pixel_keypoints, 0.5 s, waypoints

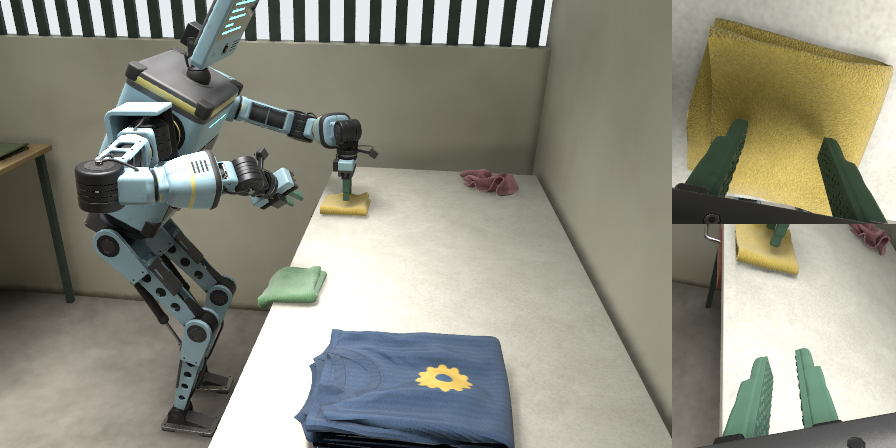R -109 -65 1504, 47 22 85, 81 -48 -33, 20. L 37 -100 1891, 0 93 37, -13 37 -92, 56. Base. Camera 1540, 0 -91 -41

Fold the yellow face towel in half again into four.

R431443500 L510411498509470502511457501 B500500500
